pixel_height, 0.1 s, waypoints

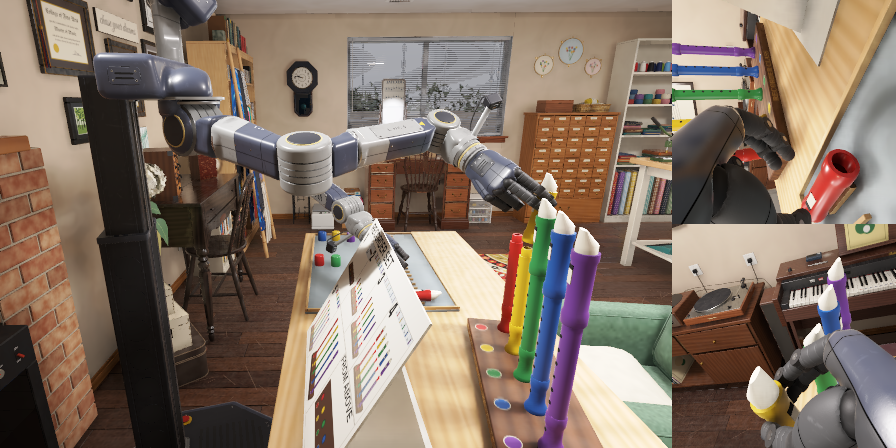R 360 170 692, 79 60 -14, -18 0 -98, 21, tips 15 28 124, 23 63 125, 6 64 125, -11 43 56, -22 42 51. L 164 428 942, 70 72 -4, -1 7 100, 44, tips 15 -18 124, 23 -76 125, 6 -76 125, -10 -40 66, -21 -39 60. Base. Camera 496, 0 29 96, 100 1 0

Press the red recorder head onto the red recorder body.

R542202325500500502486t502523493i498488496m500489496r501499500l500500500 L401280064500500500499t500499500i500500500m500500500l499500499 B500500499
